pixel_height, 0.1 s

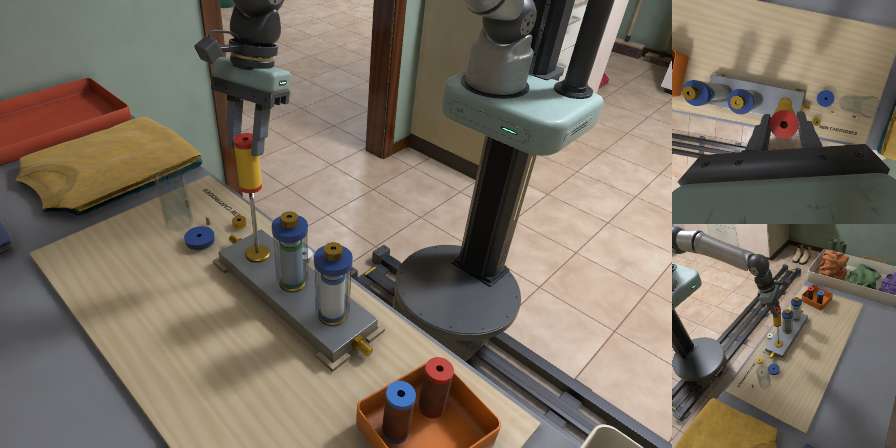R -134 417 716, -13 97 -22, -86 0 52, 36. Base. Camera 688, 1 63 78, 100 -1 0

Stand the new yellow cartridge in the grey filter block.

R245146265500500500492 B500500500
